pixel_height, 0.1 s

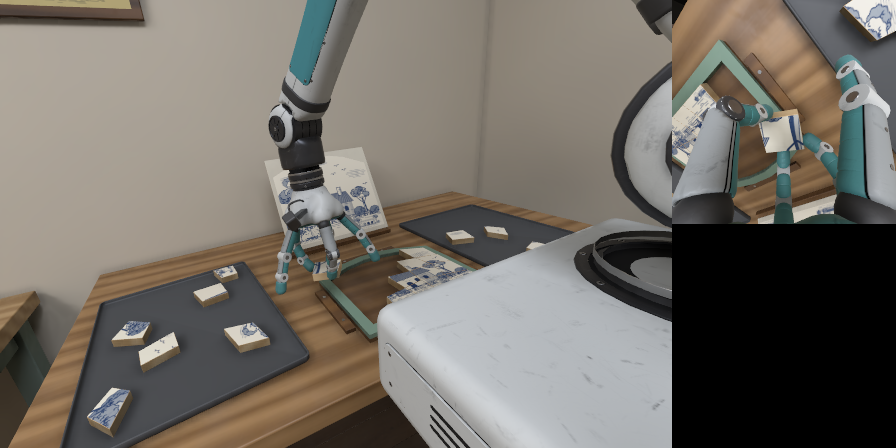R -44 266 518, 10 99 -7, -38 10 92, 51, tips 0 -34 146, 90 -29 145, 19 26 146, -21 27 146, -90 -30 145. Base. Camera 341, -3 34 94, 100 9 0

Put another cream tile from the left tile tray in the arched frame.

R338264075497482500485t500505499i500500500m497497499r503494498l500500500 B500500500
